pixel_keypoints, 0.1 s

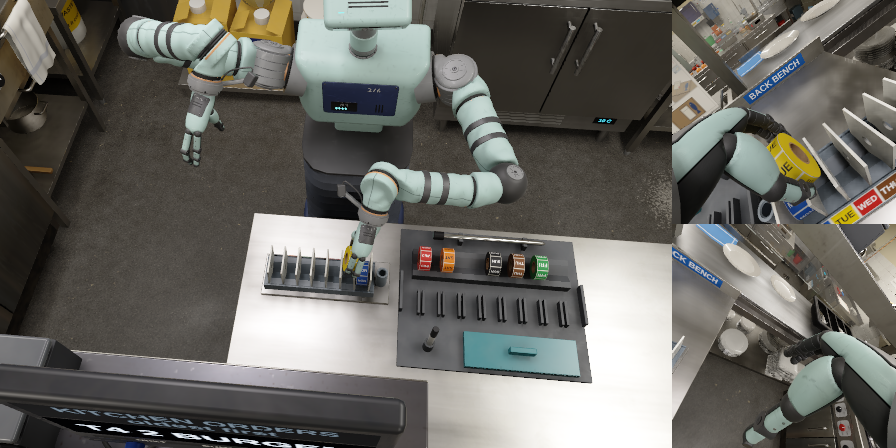R -261 -162 1115, 0 50 87, -45 77 -44, 81, tips 13 -10 103, 18 89 104, 3 90 105. L 36 80 1247, -23 47 85, 8 -86 50, 52, tips 14 -6 105, 20 -71 105, 5 -71 105. Base. Camera 1249, 0 -50 -87

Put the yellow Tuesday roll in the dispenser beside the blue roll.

R359319500 L527515502516535500514569506t501479498i498511499m500511498 B500500500
